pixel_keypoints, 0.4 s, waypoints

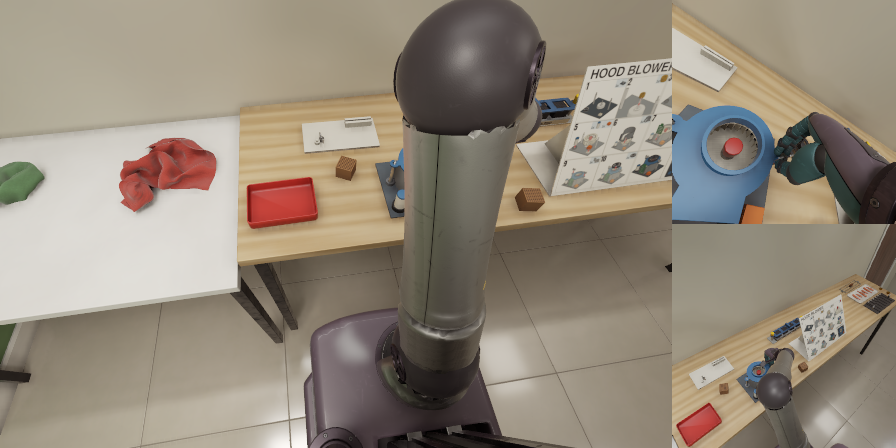R 292 -175 745, 0 48 88, 8 -88 48, 5, tips 12 35 124, 22 51 124, 7 59 126, -10 43 56, -22 42 51. Base. Camera 646, 0 -52 -85

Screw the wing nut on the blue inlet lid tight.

R635333505615395508620388499t503513496i500499499m499490495r500500500l500500500 B500500500
